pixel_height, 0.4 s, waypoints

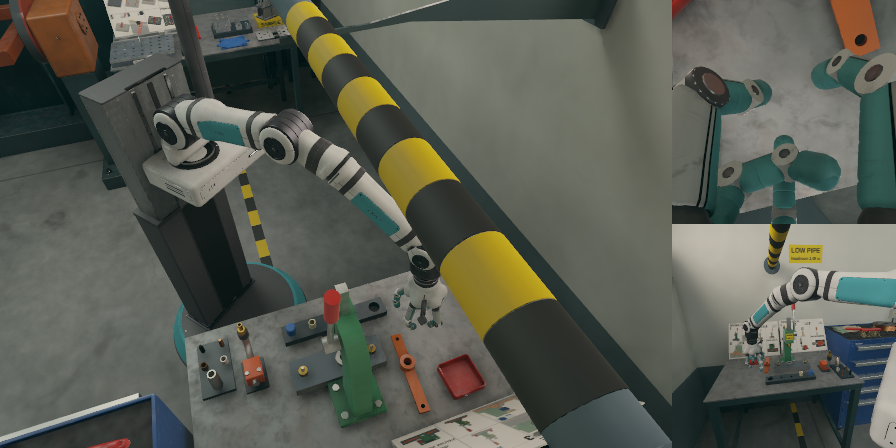R 210 988 580, 10 99 -7, -39 11 92, 74, tips 0 -29 146, 43 -14 146, 47 64 147, -15 21 146, 20 7 93. Base. Camera 1065, -2 73 68, 100 3 0

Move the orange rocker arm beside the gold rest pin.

R423313079500500500501t500500500i501500500m500500500r500500500l500500500 B514499500
